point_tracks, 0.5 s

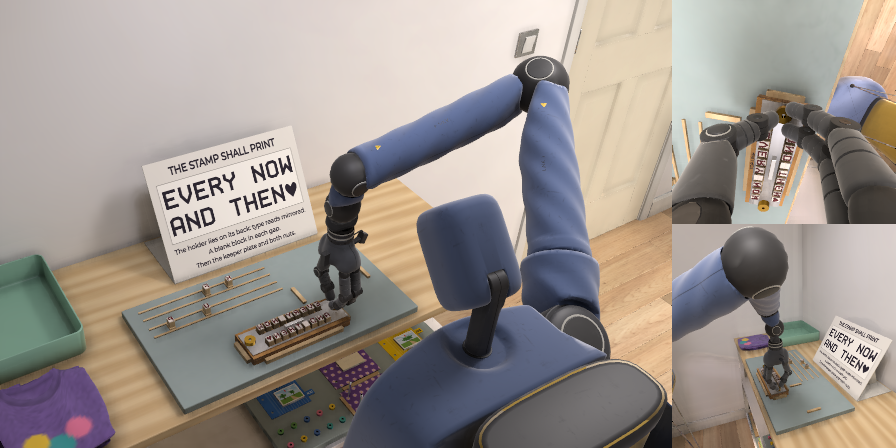R -1 171 1836, -6 80 59, 66 47 -58, 5, tips 0 -18 177, 15 11 178, -15 7 176. Base. Camera 1310, 6 -80 -60
0: (337.8, 256.5, 1.765)
1: (331.2, 293.8, 1.843)
2: (338.3, 299.5, 1.829)
3: (0.000, -0.018, 0.177)
4: (0.015, 0.011, 0.178)
5: (-0.015, 0.007, 0.176)
base: (0.000, 0.000, 0.000)

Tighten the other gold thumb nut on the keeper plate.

0: (337.4, 258.8, 1.768)
1: (336.2, 294.7, 1.851)
2: (332.7, 302.8, 1.828)
3: (0.000, -0.019, 0.176)
4: (0.015, 0.010, 0.178)
5: (-0.015, 0.018, 0.180)
